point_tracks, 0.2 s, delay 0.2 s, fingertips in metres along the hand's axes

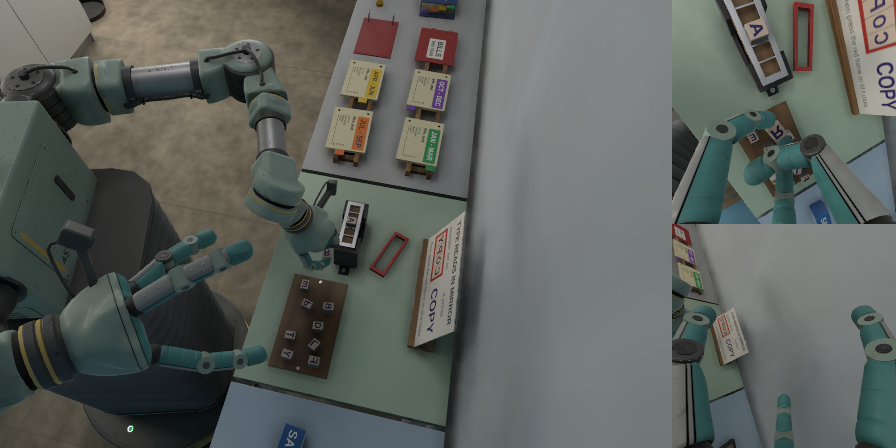R -106 60 466, 86 -31 42, 52 52 -68, 142, tips 0 -82 147, 71 41 147, -71 41 147. L -12 56 924, 36 43 83, 93 -12 -34, 28, tips 0 -28 102, 17 -9 146, -17 -9 146. Camera 959, 0 -51 -86
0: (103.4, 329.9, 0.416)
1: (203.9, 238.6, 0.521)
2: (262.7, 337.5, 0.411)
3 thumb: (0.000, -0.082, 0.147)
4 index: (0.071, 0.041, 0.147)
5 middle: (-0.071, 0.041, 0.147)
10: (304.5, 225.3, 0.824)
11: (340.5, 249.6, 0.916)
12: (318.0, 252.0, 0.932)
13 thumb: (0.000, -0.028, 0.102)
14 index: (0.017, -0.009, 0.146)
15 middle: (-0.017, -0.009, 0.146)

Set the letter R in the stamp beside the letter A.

0: (103.1, 329.9, 0.416)
1: (203.8, 238.6, 0.521)
2: (262.4, 337.3, 0.411)
10: (320.1, 220.8, 0.825)
11: (347.4, 225.1, 0.934)
12: (334.8, 235.5, 0.939)
14 index: (0.010, -0.009, 0.144)
15 middle: (-0.010, -0.008, 0.144)
